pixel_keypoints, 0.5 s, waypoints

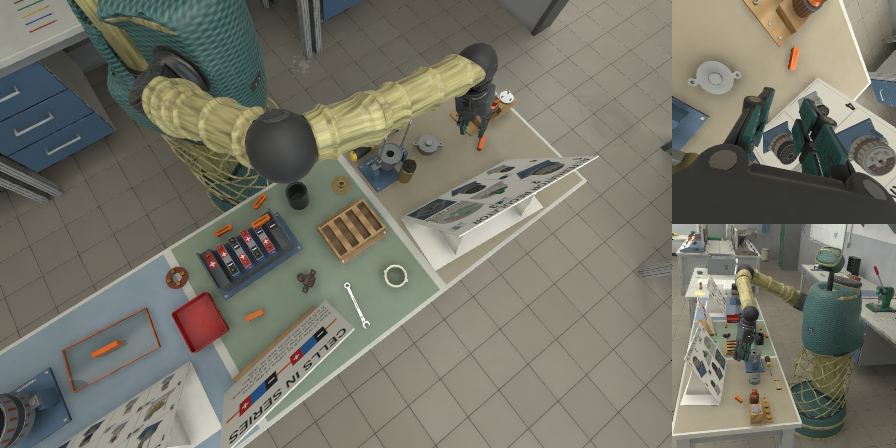R 388 -277 900, 37 29 88, 84 30 -45, 36. Base. Camera 960, 1 -30 -95

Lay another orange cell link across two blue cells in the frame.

R670323559647345556665353572 B500500500
